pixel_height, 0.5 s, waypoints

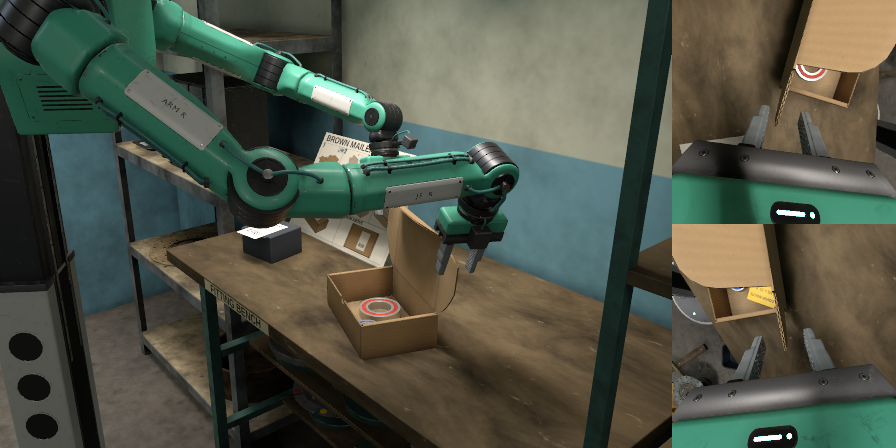R 210 474 1055, -17 94 30, 96 8 28, 49. L 112 473 1368, 5 94 -34, -92 -9 -38, 38. Base. Camera 669, -1 35 94, 100 1 0

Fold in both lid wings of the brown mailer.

R455266193500501501451 L387210194500499499462 B500500500
